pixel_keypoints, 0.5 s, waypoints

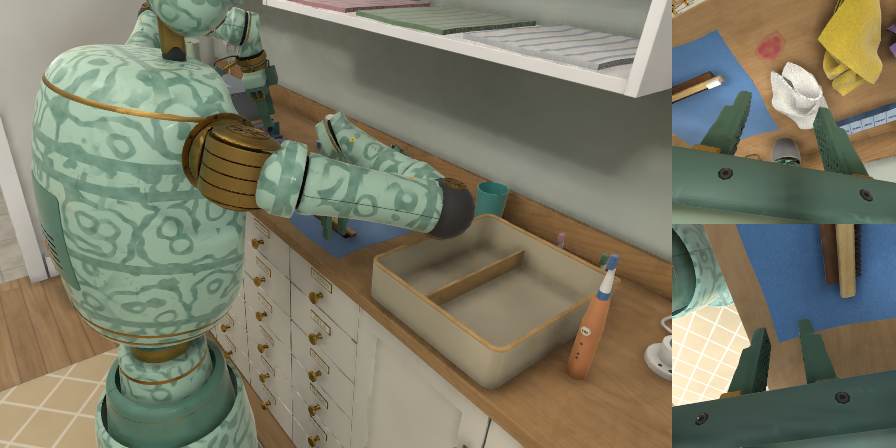R -3 14 1092, -3 87 49, 82 -26 51, 27. L -162 -260 1251, 20 78 59, -2 -60 80, 58. Base. Camera 600, 3 -87 -49

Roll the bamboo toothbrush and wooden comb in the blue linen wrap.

R499431500 L429294491445359483433377489 B500500500
